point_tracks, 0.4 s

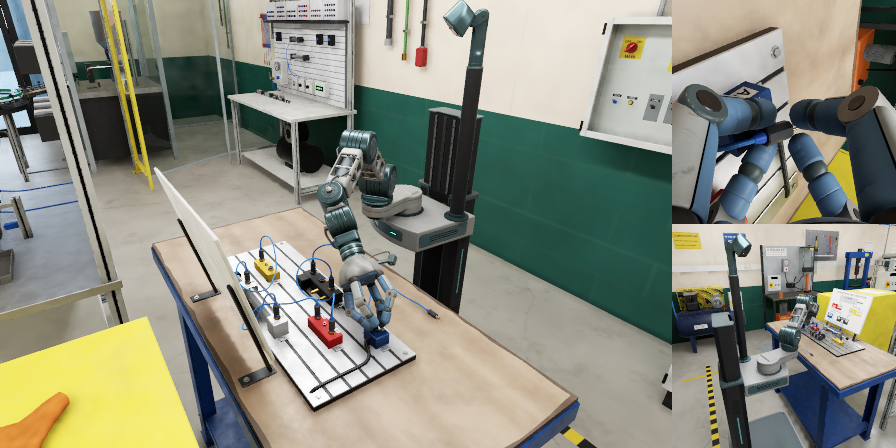R 94 222 990, 31 87 -39, -48 -21 -85, 20, tips 0 -21 156, 19 0 156, 0 18 156, -21 0 157. Base. Camera 706, -1 -90 -43
0: (358.6, 272.0, 1.036)
1: (379.4, 319.6, 1.006)
2: (372.4, 319.4, 0.973)
3: (0.000, -0.021, 0.156)
4: (0.019, 0.000, 0.156)
5: (0.000, 0.018, 0.156)
6: (-0.021, 0.000, 0.157)
base: (0.000, 0.000, 0.000)

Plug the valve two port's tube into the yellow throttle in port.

0: (358.6, 273.0, 1.037)
1: (379.3, 320.7, 1.008)
2: (372.5, 320.5, 0.974)
3: (0.000, -0.021, 0.157)
6: (-0.019, 0.000, 0.156)
